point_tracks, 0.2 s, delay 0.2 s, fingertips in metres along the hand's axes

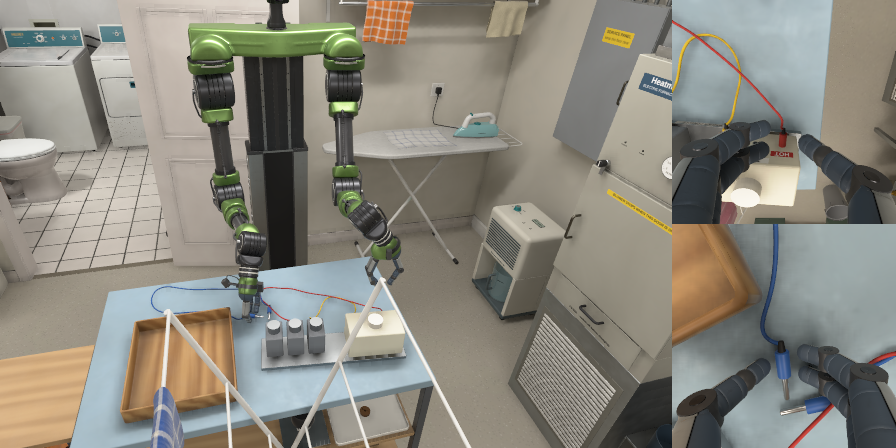R -271 286 1386, -4 84 54, 10 -54 84, 26, tips 0 -22 146, 12 21 146, -12 21 146. L 145 175 1341, -3 89 46, 99 -4 13, 26, tips 0 23 146, 12 -21 147, -12 -21 146. Base. Camera 1889, 4 -83 -55
0: (247.3, 283.9, 1.321)
1: (248.1, 317.7, 1.367)
2: (251.8, 307.6, 1.406)
3 thumb: (0.000, -0.022, 0.146)
4 index: (0.012, 0.021, 0.146)
5 middle: (-0.012, 0.021, 0.146)
10: (385.2, 246.4, 1.285)
11: (389.4, 279.4, 1.344)
12: (374.7, 280.3, 1.338)
13 thumb: (0.000, 0.023, 0.146)
14 index: (0.012, -0.021, 0.147)
15 middle: (-0.012, -0.021, 0.146)
base: (0.000, 0.000, 0.000)

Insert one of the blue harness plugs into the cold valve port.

0: (247.1, 285.0, 1.323)
1: (248.9, 316.8, 1.376)
2: (251.4, 309.9, 1.402)
3 thumb: (0.000, -0.013, 0.146)
4 index: (0.012, 0.013, 0.146)
5 middle: (-0.012, 0.014, 0.146)
10: (385.2, 246.5, 1.285)
11: (389.4, 279.6, 1.343)
12: (374.7, 280.4, 1.337)
13 thumb: (0.000, 0.022, 0.145)
15 middle: (-0.012, -0.021, 0.147)
